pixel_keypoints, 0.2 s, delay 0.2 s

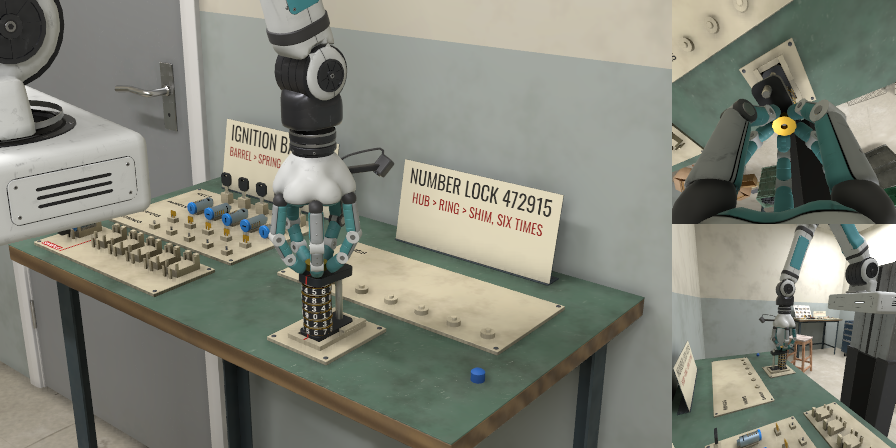R -26 47 1232, 2 94 35, -54 31 -78, 27, tips 0 -21 147, 20 -7 147, 12 17 147, -13 17 147, -20 -6 147. Base. Camera 593, -1 -94 -35

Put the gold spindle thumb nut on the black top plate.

R477425500480542506478566494t500495500i504499500m503503500r498504500l496498500 B500500500
